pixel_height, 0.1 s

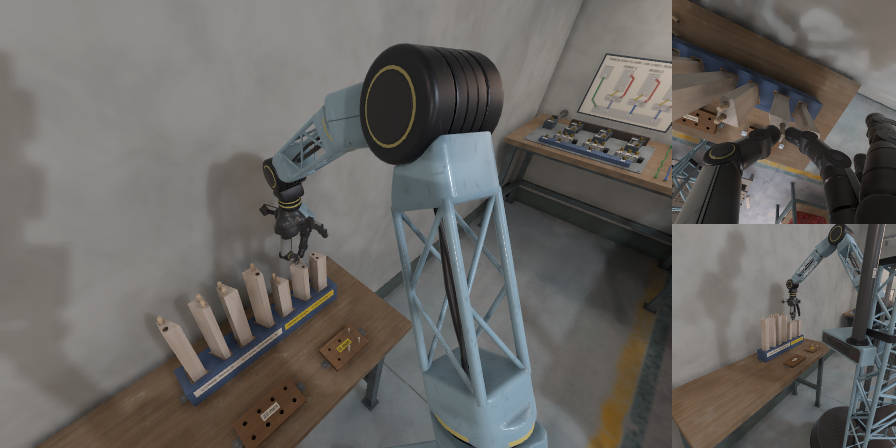R -112 650 646, 4 100 -2, 45 0 89, 4, tips 0 -17 176, 30 110 168, 0 10 179, -30 111 168. Base. Camera 908, 0 64 77, 100 0 0

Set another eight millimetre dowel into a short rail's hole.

R297253258500500500496t500504498i500500500m500493497r500500500 B500500500
